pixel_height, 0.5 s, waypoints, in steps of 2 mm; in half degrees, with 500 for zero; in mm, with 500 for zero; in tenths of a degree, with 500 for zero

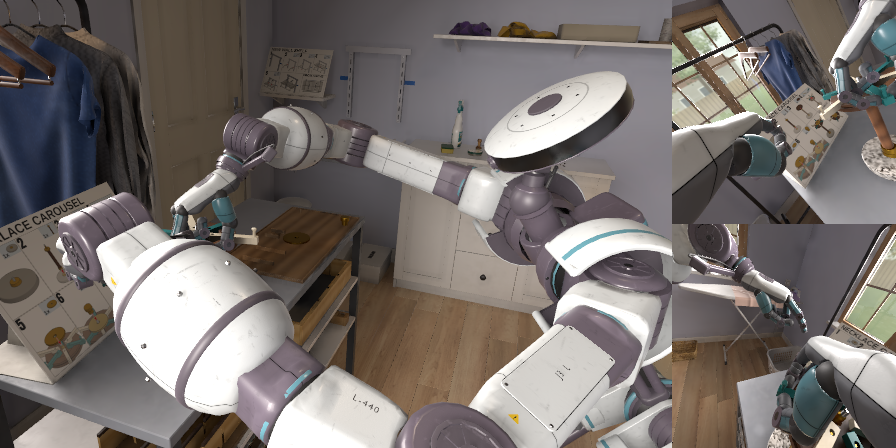R -229 410 827, 11 96 -27, -88 -4 -47, 1, tips 27 42 133, 27 71 135, 8 56 78. L -366 404 667, -24 94 24, 65 33 -68, 0, tips 45 -96 117, 40 -136 150, 7 -49 81. Base. Camera 1469, 1 37 93, 100 -4 0

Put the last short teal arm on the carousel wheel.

R205251535500500500501t500499500i500501499m500499501 L119255569495507505500t500500500i500500500m500500500 B500500500
